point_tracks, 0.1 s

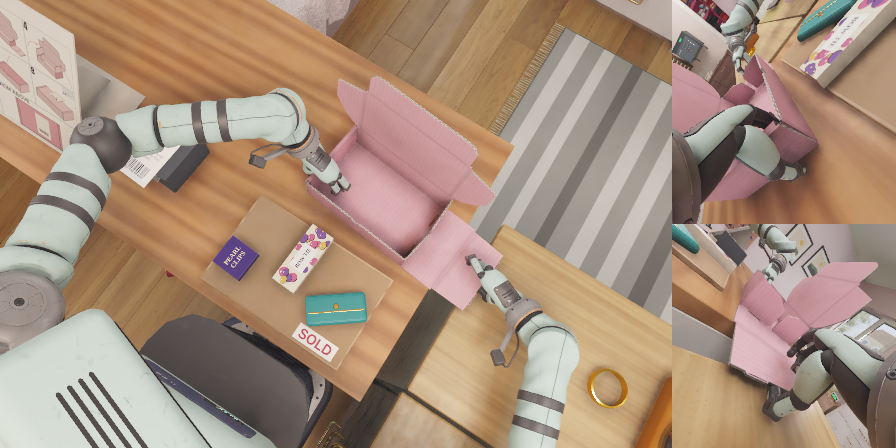R 264 99 985, -24 -16 96, -42 -87 -25, 31, tips 12 9 91, 13 70 92, 5 36 62. L -24 -83 1013, -2 21 98, -84 -53 10, 45, tips 13 -10 104, 18 -67 105, 3 -69 105. Base. Camera 976, 2 -25 -97
0: (506.7, 291.9, 0.870)
1: (476.5, 285.3, 0.992)
2: (467.1, 262.8, 0.979)
3: (0.012, 0.009, 0.091)
4: (0.013, 0.070, 0.092)
5: (0.005, 0.036, 0.062)
10: (322.4, 161.1, 0.896)
11: (309.0, 172.5, 1.016)
12: (336.5, 189.6, 1.010)
13: (0.013, -0.010, 0.104)
14: (0.018, -0.067, 0.105)
15: (0.003, -0.069, 0.105)
base: (0.000, 0.000, 0.000)

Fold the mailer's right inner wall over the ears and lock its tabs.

0: (507.1, 290.8, 0.864)
1: (475.5, 282.1, 0.985)
2: (466.5, 259.7, 0.970)
5: (0.005, 0.036, 0.063)
10: (323.2, 163.5, 0.904)
11: (307.8, 173.1, 1.024)
12: (337.2, 191.6, 1.018)
14: (0.019, -0.076, 0.106)
